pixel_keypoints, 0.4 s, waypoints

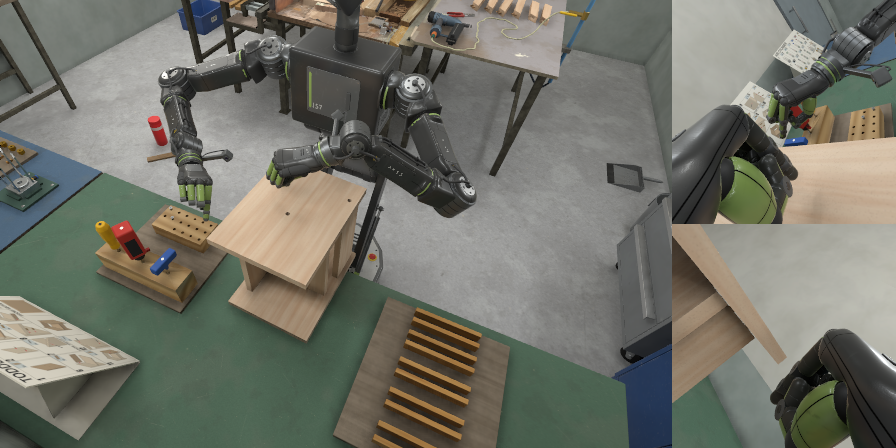R -320 -19 912, 9 100 -1, 47 -5 -88, 0, tips 21 44 80, 17 47 124, 6 44 74, -10 40 66, -23 38 60. L -137 -101 900, -42 55 72, 90 17 39, 0, tips 21 -44 80, 18 -47 124, 6 -44 74, -10 -40 67, -22 -39 59. Base. Camera 1778, 6 -64 -77

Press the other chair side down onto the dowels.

R370398426376476442379476441t500500500i500500500m500500500r499500500l500500500 L469408444455462450447460450t500499500i500500500m500500501r500500500l500500500 B500500500
